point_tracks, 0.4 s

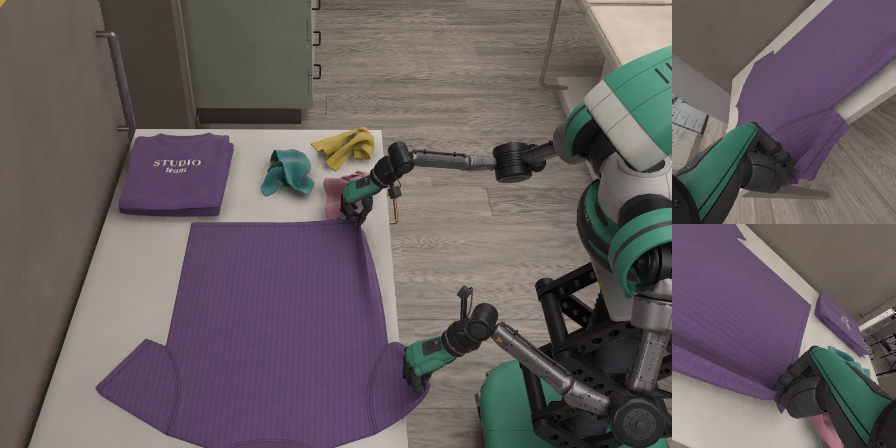R 53 -8 1957, 0 74 67, -100 0 0, 0, tips 13 39 124, 21 52 126, 1 51 125, -13 47 121, -28 49 109. L 177 323 1584, 0 74 67, 100 0 0, 0, tips 15 -37 125, 22 -50 126, 4 -49 126, -12 -47 122, -28 -49 109. Base. Camera 2139, 1 -74 -67
0: (356.5, 184.3, 1.876)
1: (359.3, 220.0, 1.957)
2: (351.6, 220.0, 1.957)
3: (0.013, 0.039, 0.124)
4: (0.021, 0.052, 0.126)
5: (0.001, 0.051, 0.125)
6: (-0.013, 0.047, 0.121)
7: (-0.028, 0.049, 0.109)
10: (423.3, 339.7, 1.504)
11: (423.6, 376.3, 1.584)
12: (414.1, 376.3, 1.584)
13: (0.015, -0.037, 0.125)
14: (0.022, -0.050, 0.126)
15: (0.004, -0.049, 0.126)
16: (-0.012, -0.047, 0.122)
17: (-0.028, -0.049, 0.109)
base: (0.000, 0.000, 0.000)

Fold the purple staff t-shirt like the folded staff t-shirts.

0: (356.9, 184.3, 1.876)
1: (359.9, 220.0, 1.957)
2: (352.2, 220.0, 1.957)
3: (0.021, 0.080, 0.100)
4: (0.019, 0.028, 0.113)
5: (0.005, 0.040, 0.119)
6: (-0.012, 0.047, 0.121)
7: (-0.028, 0.050, 0.109)
10: (423.9, 339.7, 1.504)
11: (424.4, 376.3, 1.584)
12: (414.8, 376.3, 1.584)
13: (0.021, -0.081, 0.100)
14: (0.017, -0.025, 0.112)
15: (0.005, -0.036, 0.119)
16: (-0.012, -0.046, 0.122)
17: (-0.027, -0.049, 0.109)
